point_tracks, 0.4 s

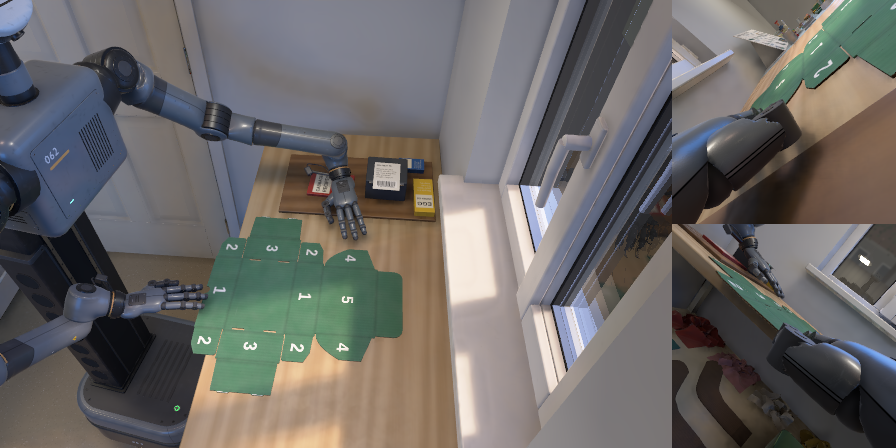R -420 228 1301, 40 55 74, 89 -42 -17, 42, tips 59 91 68, 34 146 93, 6 153 102, -22 144 97. L 30 3 1485, 19 84 51, -15 -48 86, 41, tips 59 -91 68, 33 -143 97, 6 -153 102, -22 -144 97. Base. Camera 1896, 0 -67 -74
0: (141.2, 290.5, 1.213)
1: (162.8, 316.0, 1.306)
2: (182.9, 306.5, 1.296)
3: (0.059, 0.091, 0.068)
4: (0.034, 0.146, 0.093)
5: (0.006, 0.153, 0.102)
6: (-0.022, 0.144, 0.097)
10: (337.7, 188.2, 1.425)
11: (343.5, 218.9, 1.512)
12: (347.0, 228.9, 1.459)
13: (0.059, -0.091, 0.068)
14: (0.033, -0.143, 0.097)
15: (0.006, -0.153, 0.102)
16: (-0.022, -0.144, 0.097)
base: (0.000, 0.000, 0.000)

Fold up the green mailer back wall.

0: (142.5, 292.7, 1.221)
1: (163.8, 317.9, 1.315)
2: (183.8, 308.5, 1.305)
3: (0.062, 0.091, 0.069)
6: (-0.022, 0.145, 0.097)
10: (337.8, 188.1, 1.425)
11: (343.5, 218.7, 1.512)
12: (347.0, 228.7, 1.460)
14: (0.033, -0.142, 0.097)
15: (0.006, -0.153, 0.101)
